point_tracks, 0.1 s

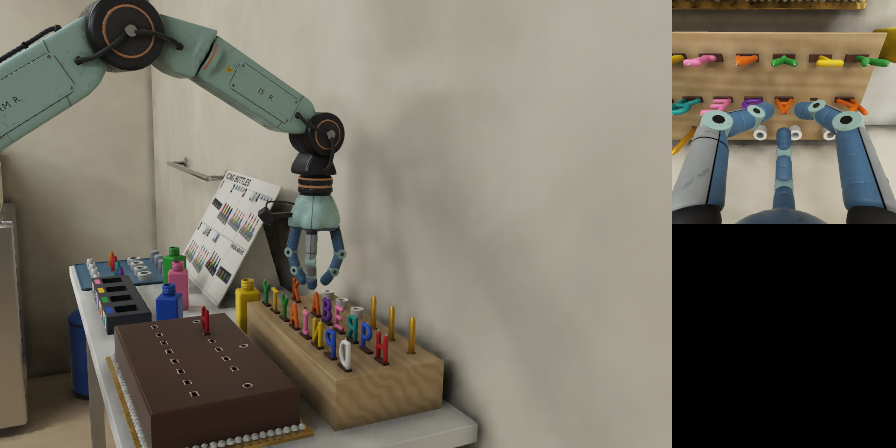R -39 95 1126, -3 98 17, 7 -17 98, 26, tips 0 -21 146, 18 11 147, -19 10 147. Base. Camera 433, 2 -98 -17
0: (313.9, 209.4, 1.106)
1: (311.0, 280.5, 1.104)
2: (313.9, 273.8, 1.149)
3: (0.000, -0.021, 0.146)
4: (0.018, 0.011, 0.147)
5: (-0.019, 0.010, 0.147)
base: (0.000, 0.000, 0.000)

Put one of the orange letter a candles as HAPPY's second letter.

0: (313.7, 215.1, 1.108)
1: (310.9, 285.9, 1.106)
2: (313.8, 279.0, 1.152)
3: (0.000, -0.020, 0.146)
4: (0.018, 0.011, 0.146)
5: (-0.019, 0.010, 0.146)
